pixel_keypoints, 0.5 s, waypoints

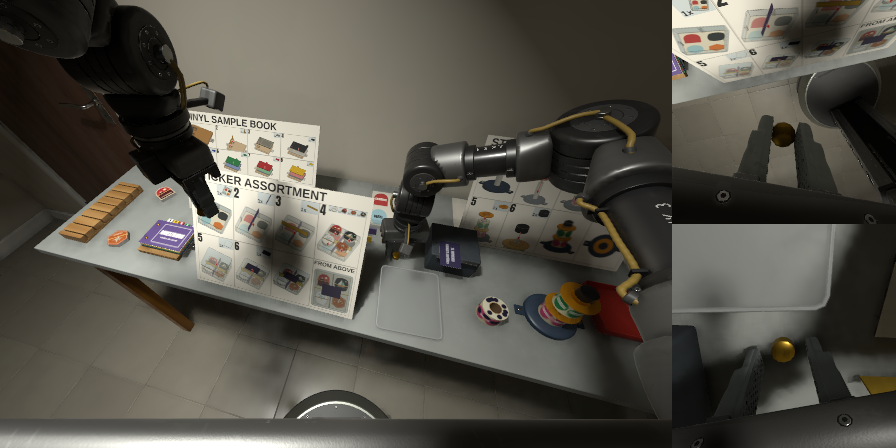R 170 79 708, 0 65 76, -100 1 -1, 40. L -209 -31 405, 0 65 76, 77 49 -41, 21. Base. Head 0 50. Camera 617, 0 -64 -77

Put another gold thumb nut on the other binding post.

R568503513562543511555544512 L331368499372474510365465489 B500500500
